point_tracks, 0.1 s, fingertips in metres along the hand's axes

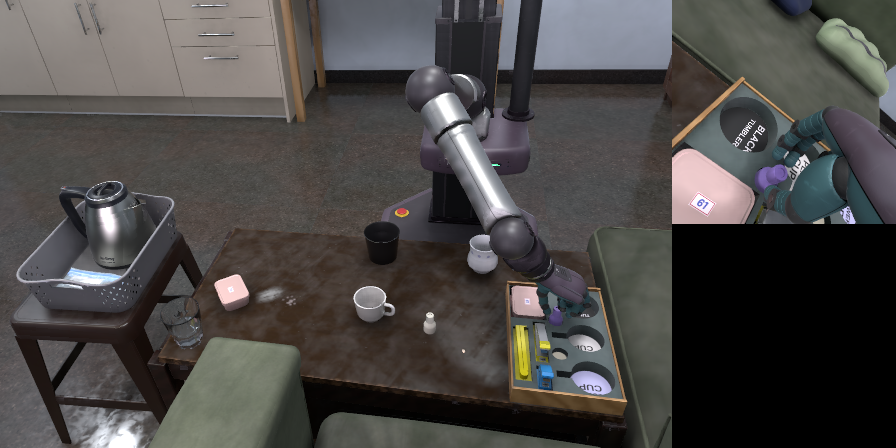R 456 175 1120, 11 77 63, 99 -1 -15, 26, tips 15 26 124, 23 67 126, 6 67 125, -10 40 62, -21 39 57. Base. Camera 908, -9 -80 -59
0: (566.7, 266.1, 1.045)
1: (545.6, 308.1, 1.124)
2: (569.3, 308.4, 1.117)
3 thumb: (0.015, 0.026, 0.124)
4 index: (0.023, 0.067, 0.126)
5 middle: (0.006, 0.067, 0.125)
6 ring: (-0.010, 0.040, 0.062)
7 little: (-0.021, 0.039, 0.057)
base: (0.000, 0.000, 0.000)

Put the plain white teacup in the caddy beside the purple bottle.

0: (563.2, 256.2, 1.033)
1: (536.7, 299.5, 1.113)
2: (571.4, 299.5, 1.104)
3 thumb: (0.015, 0.011, 0.124)
4 index: (0.023, 0.083, 0.125)
5 middle: (0.006, 0.083, 0.125)
6 ring: (-0.010, 0.040, 0.064)
7 little: (-0.021, 0.039, 0.059)
